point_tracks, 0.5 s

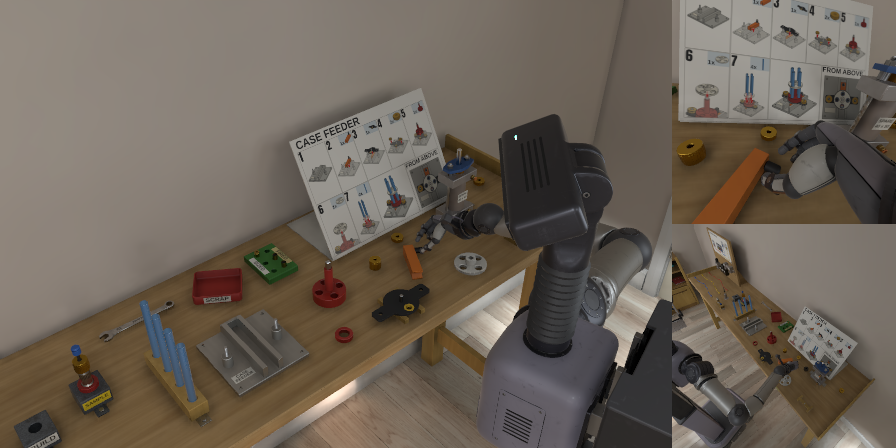R 204 47 1678, -61 69 39, -15 -59 79, 18, tips 12 18 105, 12 61 105, 6 37 62, -8 34 55. Base. Camera 1079, -3 -80 -60
0: (454.3, 207.8, 1.631)
1: (422.3, 247.8, 1.662)
2: (418.2, 237.9, 1.693)
3: (0.012, 0.018, 0.105)
4: (0.012, 0.061, 0.105)
5: (0.006, 0.037, 0.062)
6: (-0.008, 0.034, 0.055)
base: (0.000, 0.000, 0.000)

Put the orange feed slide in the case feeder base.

0: (454.2, 213.4, 1.639)
1: (422.0, 252.9, 1.670)
2: (418.0, 242.9, 1.701)
5: (0.005, 0.037, 0.062)
